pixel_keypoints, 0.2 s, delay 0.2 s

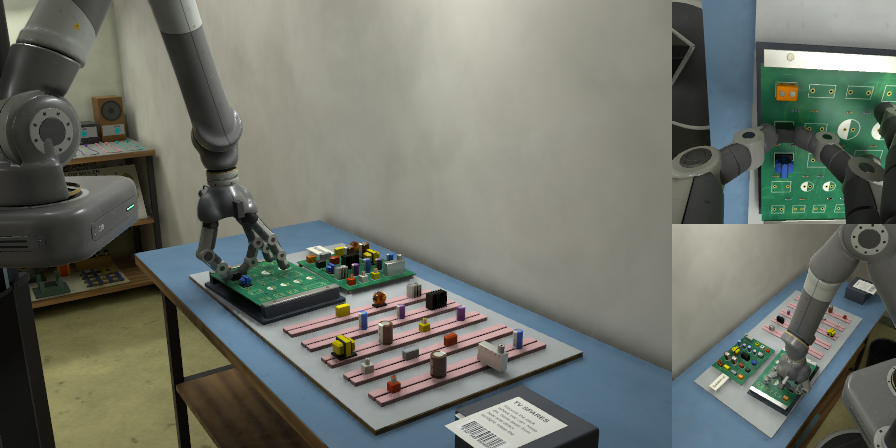R -203 90 1341, 8 95 30, 82 -23 52, 12, tips 0 -18 174, 30 95 176, 0 18 177, -30 95 176. Base. Camera 1301, -3 -96 -27

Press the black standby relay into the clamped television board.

R391479500390569498407561501t500496500i500500500m500504500r500500500 B500500500
